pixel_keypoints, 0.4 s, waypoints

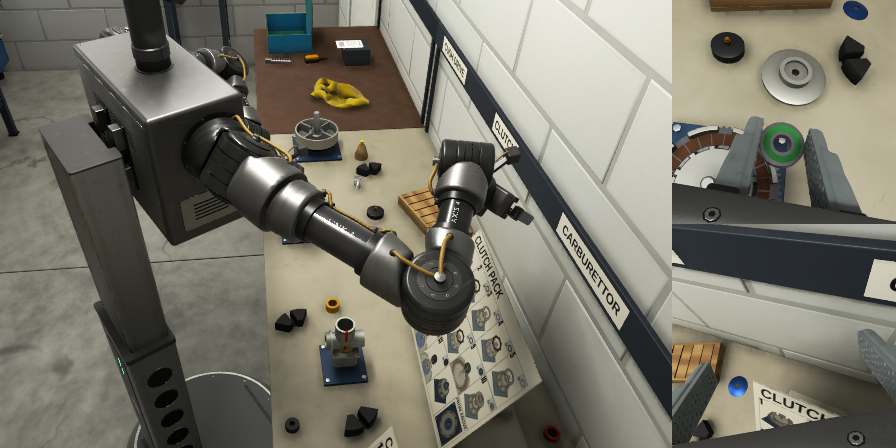R 343 -42 1159, 60 20 78, 59 54 -60, 110. L -47 -67 1555, 72 50 48, 4 66 -75, 33. Base. Camera 1105, 3 -76 -65

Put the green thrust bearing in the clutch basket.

R642447499642444499691493500 L439408538468457526473443521 B500500500
